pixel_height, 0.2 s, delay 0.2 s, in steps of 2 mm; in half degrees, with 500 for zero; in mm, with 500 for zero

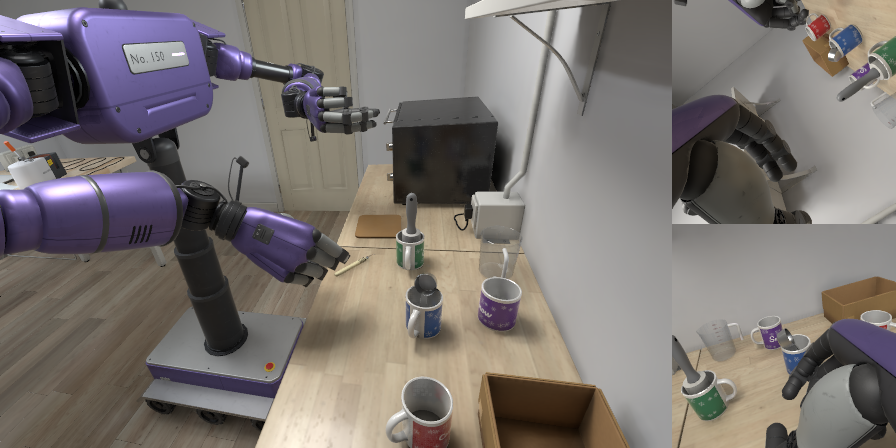R -59 470 703, 51 70 50, 71 -1 -70, 22, tips 29 47 196, 29 115 198, 11 76 129, -17 70 115, -37 68 104. L 83 221 1070, 98 1 -22, 22 0 98, 60, tips 26 -39 218, 41 -125 219, 11 -125 219, -17 -70 116, -37 -68 104. Camera 1482, -5 48 87, 99 10 0

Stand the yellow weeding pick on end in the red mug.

R333247496493506509498t500502500i500500500m500500501r500500501l500500501 L369115630500500500499t500501500m500500500r500499499l500500500
